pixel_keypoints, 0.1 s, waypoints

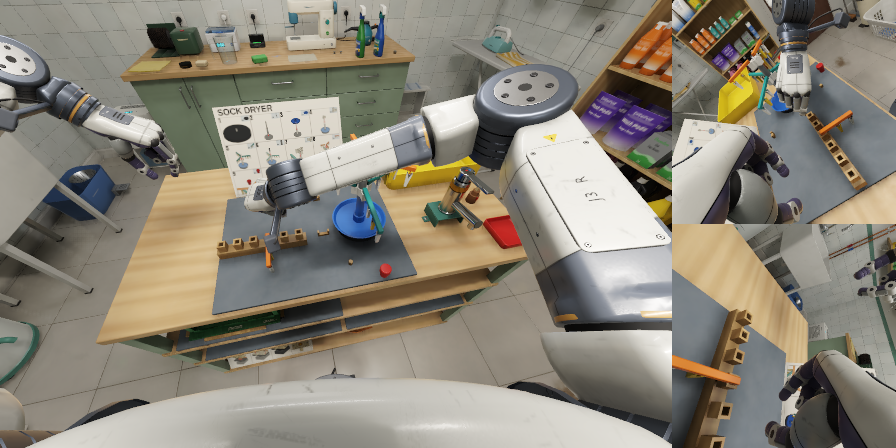R -158 -29 575, 10 21 97, -97 -18 14, 14, tips 15 27 124, 15 68 125, 6 44 74, -10 40 66, -22 39 59. L -381 -113 494, 0 63 78, -98 16 -13, 14, tips 15 -26 124, 15 -67 125, 6 -43 74, -10 -41 66, -21 -39 60. Camera 596, 0 -63 -78

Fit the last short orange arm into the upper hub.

R413489518434500524421503510t500499500i500500500m500500500r500501499l500500500 L287342500317424500337421501t500500500i500500500m500500500r500500499l500500499
